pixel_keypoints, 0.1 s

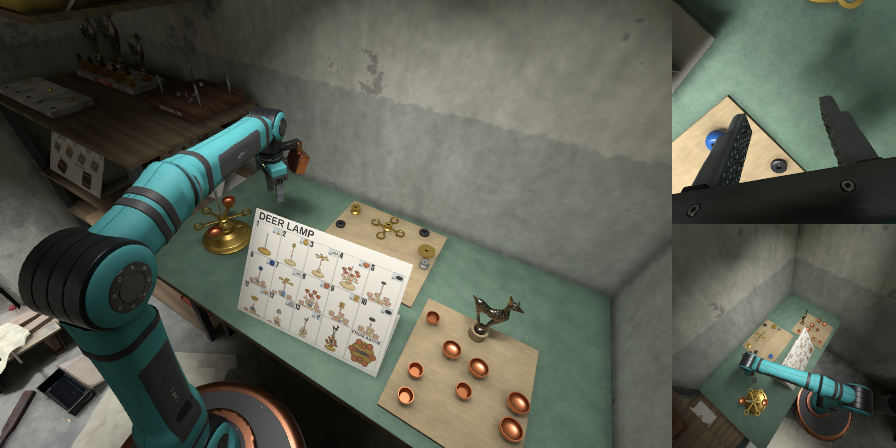R -188 -96 998, -3 74 68, -54 -58 61, 59. Camera 805, 2 -74 -67

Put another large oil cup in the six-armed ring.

R454405465462467467450446469
